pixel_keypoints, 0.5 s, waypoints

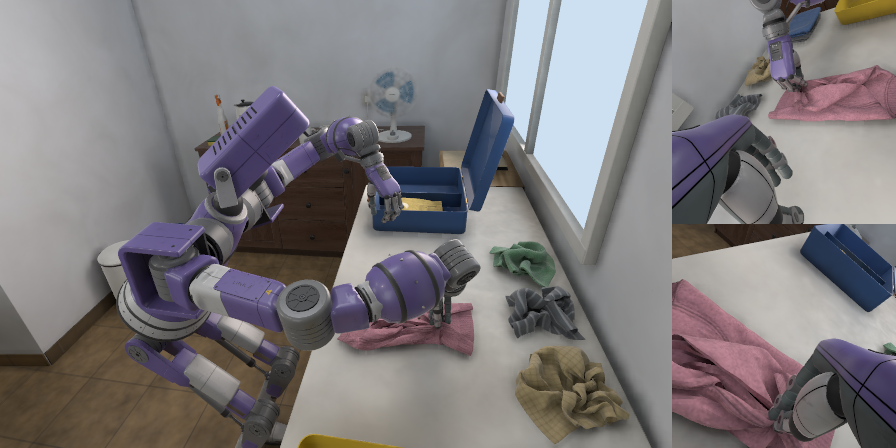R 228 222 887, 7 94 33, 7 -33 94, 0, tips 12 42 124, 22 47 124, 3 51 127, -12 47 121. L 122 -27 1080, -2 81 58, -63 -46 62, 30, tips 15 -24 124, 21 -70 125, 4 -69 125, -12 -70 122. Base. Camera 690, -7 -87 -49

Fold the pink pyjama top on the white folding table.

R598575513599648509596641509t508536480i496480490m502486493r500500500 L546428500535477502550491498t500500500i500500500m500499500
